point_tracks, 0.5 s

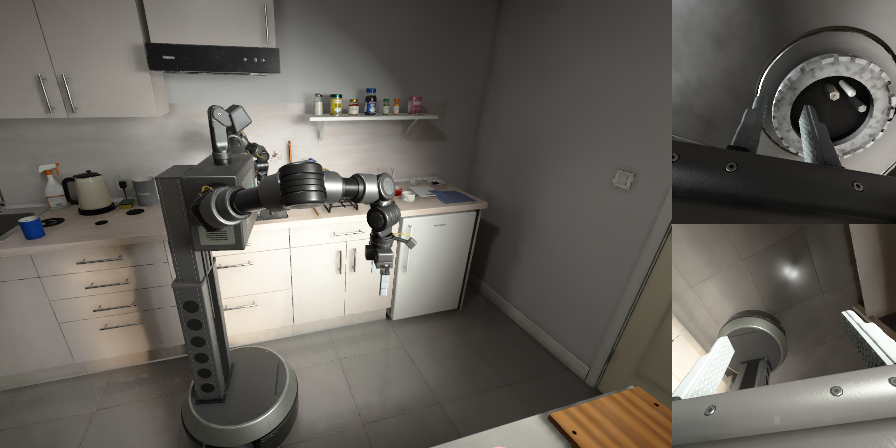R 129 169 973, -1 92 40, 9 40 -91, 110. L -460 -167 2047, -1 92 39, -43 -36 83, 34. Base. Camera 1618, 1 -92 -40
0: (380.5, 243.6, 0.925)
1: (373.6, 267.7, 1.032)
2: (382.5, 291.7, 0.914)
10: (261.2, 178.3, 2.000)
11: (261.6, 195.4, 2.070)
12: (263.7, 197.9, 2.025)
base: (0.000, 0.000, 0.000)

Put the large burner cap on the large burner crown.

0: (380.5, 243.8, 0.925)
1: (373.6, 267.9, 1.032)
2: (382.5, 291.9, 0.913)
10: (250.7, 166.2, 1.974)
11: (247.8, 182.8, 2.066)
12: (257.2, 187.4, 1.977)
base: (0.000, 0.000, 0.001)
